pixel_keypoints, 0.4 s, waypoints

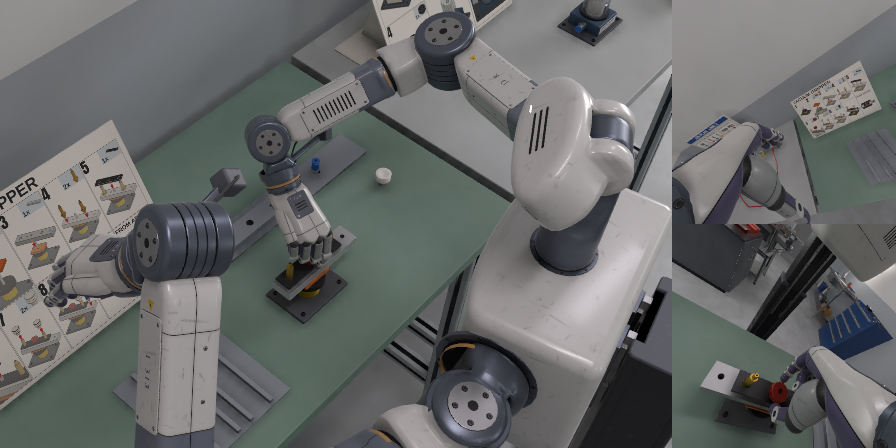R -46 49 1690, -6 65 76, 61 62 -49, 20, tips 15 22 124, 16 71 126, 6 43 74, -10 40 66, -21 39 59. L -231 88 1069, -6 64 76, 87 41 -28, 96, tips 15 12 123, 21 -106 124, 4 -106 125, -13 -107 122, -28 -104 102. Base. Camera 1435, 6 -64 -76

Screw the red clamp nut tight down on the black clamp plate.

R474474501459537498484550504t499500500i500500500m500501499r500500500l500500500 L274515499330655500243586499 B500500500
